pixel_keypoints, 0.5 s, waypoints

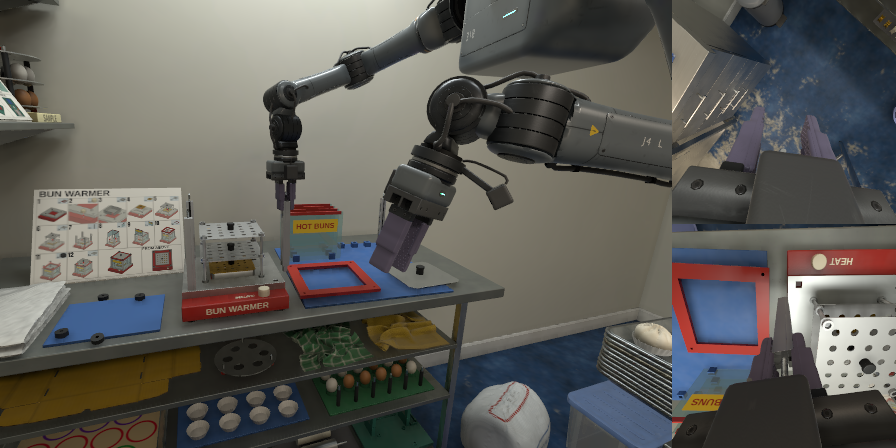R -141 -53 1012, -4 97 25, -86 9 -50, 19. L 75 49 491, -38 90 19, 58 8 81, 42. Base. Camera 482, 5 -97 -25

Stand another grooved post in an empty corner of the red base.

R439411466442478461435478473 L592430499564552500543552501 B500500500
